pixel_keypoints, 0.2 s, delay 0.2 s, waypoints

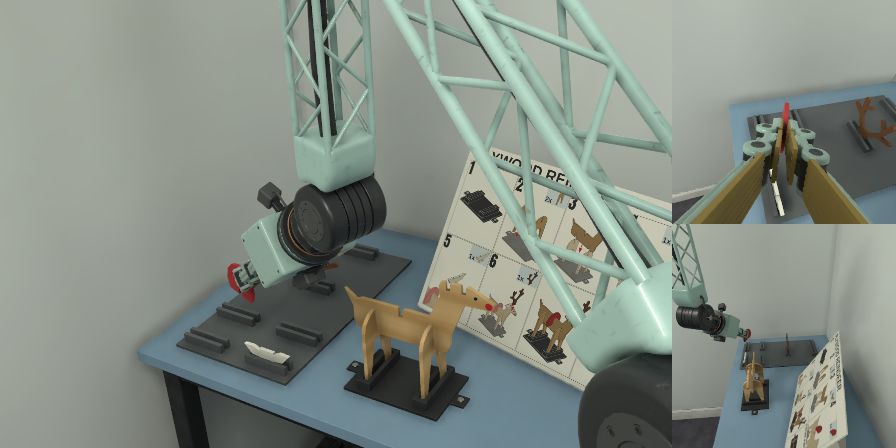R -134 82 1332, -41 30 86, 81 -32 49, 4. Camera 845, -8 -88 -47

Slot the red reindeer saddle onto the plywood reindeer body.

R455532456437559471450554465
